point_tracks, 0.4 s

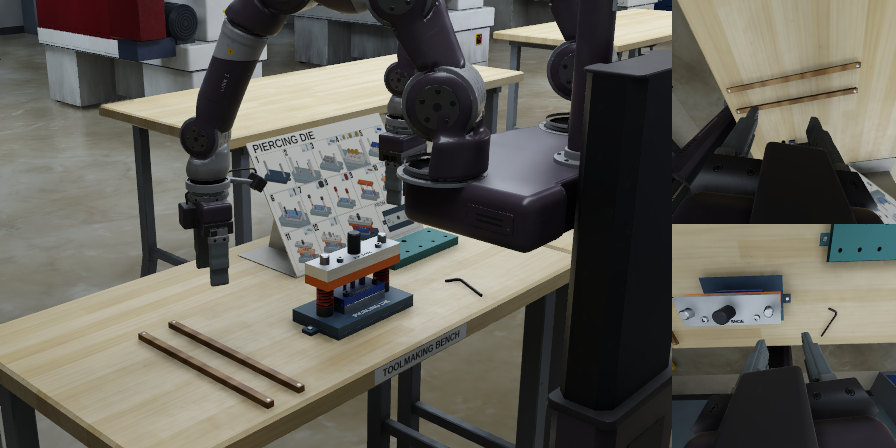R 126 -56 1724, 0 94 33, 58 -27 77, 49. L -200 72 1467, 0 94 34, -41 -31 86, 70. Base. Camera 736, 0 -94 -33
0: (402.9, 131.6, 1.684)
1: (391.6, 198.0, 1.697)
2: (410.6, 189.1, 1.750)
10: (207.7, 197.1, 1.427)
11: (203.1, 258.4, 1.506)
12: (219.3, 277.8, 1.429)
base: (0.000, 0.000, 0.000)

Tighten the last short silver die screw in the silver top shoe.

0: (420.0, 128.0, 1.700)
1: (407.9, 194.6, 1.708)
2: (429.0, 184.3, 1.770)
10: (207.9, 196.9, 1.428)
11: (203.3, 258.2, 1.506)
12: (219.4, 277.7, 1.429)
